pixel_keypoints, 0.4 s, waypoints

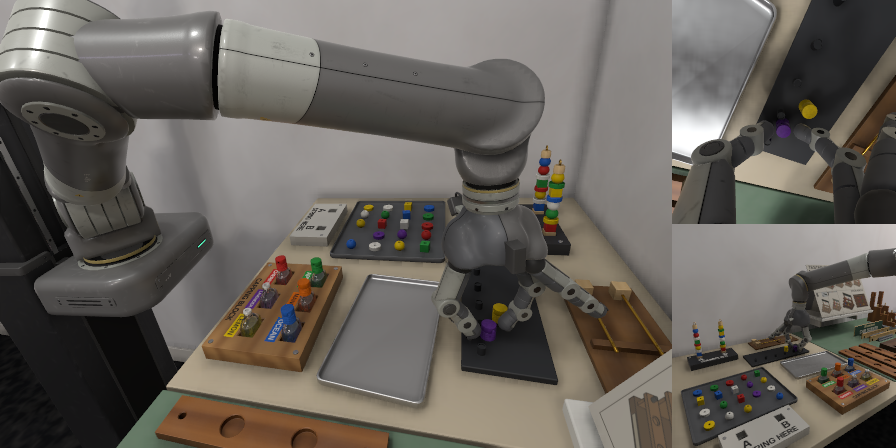R 209 131 491, 18 88 43, 98 -20 1, 26, tips 0 -26 176, 30 124 158, 0 23 178, -30 125 157. Base. Camera 391, -11 -90 -43

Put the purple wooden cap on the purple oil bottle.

R652530500640645500663639500t500509500i500501498m500493500r500500500 B500500500
